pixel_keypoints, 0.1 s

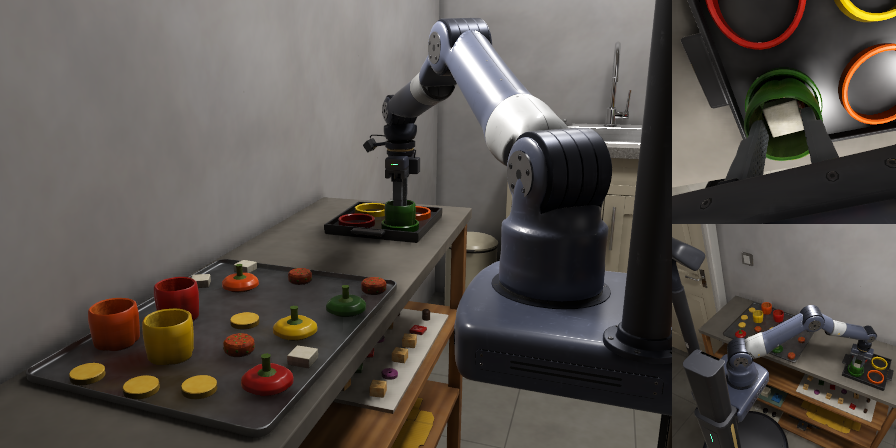R 154 -47 1530, 3 96 28, 32 -27 91, 36. Base. Camera 461, -3 -96 -28

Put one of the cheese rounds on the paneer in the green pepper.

R562371491 B500500500
